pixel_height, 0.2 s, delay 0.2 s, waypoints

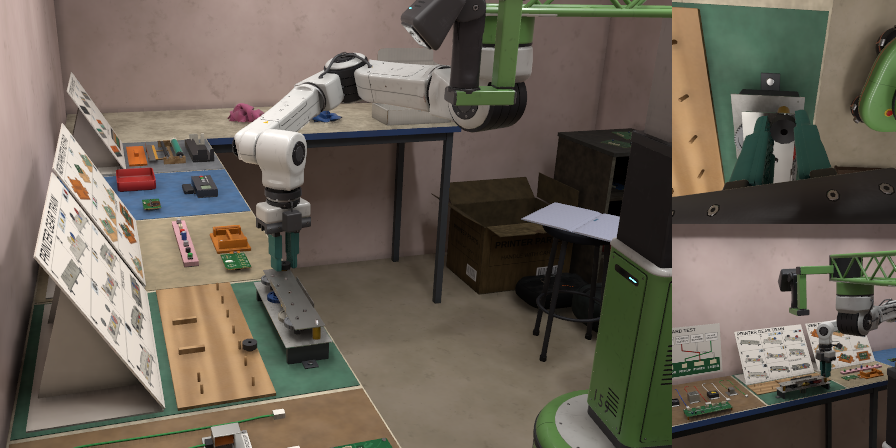R -92 546 1304, 0 100 0, 86 0 51, 23. Base. Camera 626, 1 34 94, 100 -2 0

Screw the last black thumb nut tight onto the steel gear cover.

R282255096500490500510 B500500500
